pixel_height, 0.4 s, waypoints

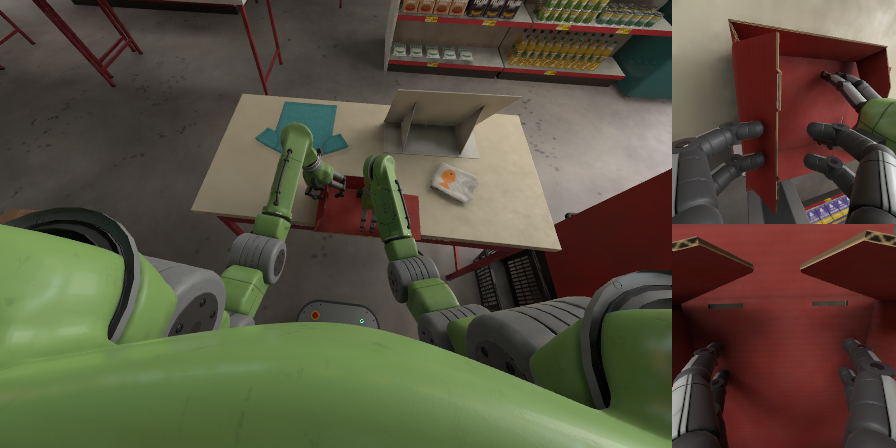R 122 759 406, 0 100 0, -11 0 -99, 126, tips 18 -74 146, 18 74 147, -18 74 146, -18 -75 147. L -18 662 425, 33 94 -4, 94 -33 -10, 42, tips 18 30 131, 18 -28 130, -18 -29 130, -18 29 130. Base. Camera 773, 0 91 42, 100 0 0

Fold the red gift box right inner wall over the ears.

R367213003500500500491t500502502i500498501m500495502r500506502 L331194104500500502501t500500500i500499501m500501500r500500501 B500500500
